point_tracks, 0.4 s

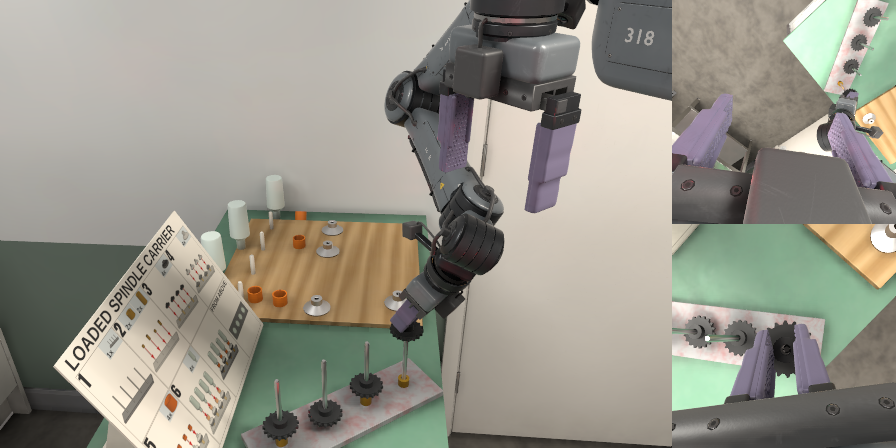R 116 155 925, -36 61 71, 68 -36 65, 22. L 141 -44 499, 2 88 47, -54 -39 74, 94. Base. Camera 738, -1 -88 -47
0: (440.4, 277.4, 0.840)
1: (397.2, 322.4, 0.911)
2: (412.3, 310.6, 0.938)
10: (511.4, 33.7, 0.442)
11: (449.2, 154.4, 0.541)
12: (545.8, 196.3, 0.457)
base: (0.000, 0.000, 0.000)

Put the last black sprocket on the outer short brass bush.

0: (439.1, 291.5, 0.852)
1: (398.3, 333.4, 0.927)
2: (409.8, 324.2, 0.948)
10: (511.5, 33.7, 0.442)
11: (449.2, 154.4, 0.541)
12: (545.8, 196.3, 0.456)
